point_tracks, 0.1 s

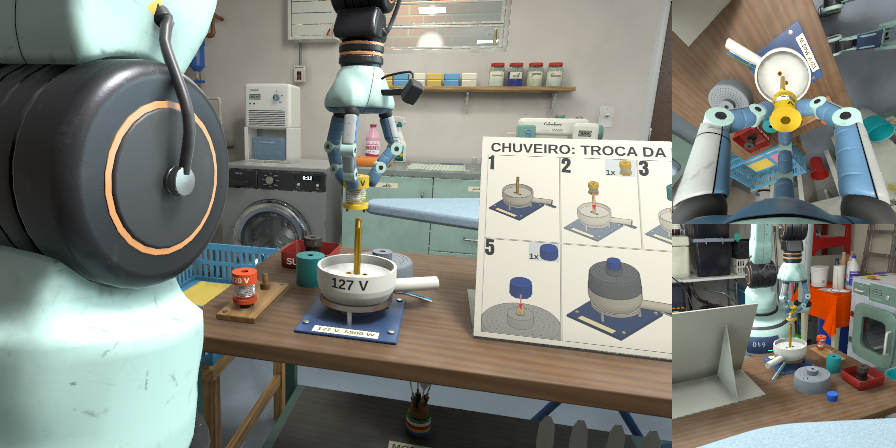R 30 -65 649, -3 98 21, -97 3 -23, 28, tips 0 -21 144, 21 11 145, -17 12 145. Base. Camera 1079, 2 -98 -21
0: (359.0, 88.6, 0.624)
1: (372.1, 176.9, 0.655)
2: (339.5, 177.0, 0.644)
3: (0.000, -0.021, 0.144)
4: (0.021, 0.011, 0.145)
5: (-0.017, 0.012, 0.145)
base: (0.000, 0.000, 0.000)

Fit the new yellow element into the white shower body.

0: (361.0, 92.5, 0.624)
1: (369.6, 180.5, 0.653)
2: (347.1, 180.8, 0.645)
3: (0.000, 0.011, 0.124)
4: (-0.020, -0.011, 0.110)
5: (0.021, -0.014, 0.111)
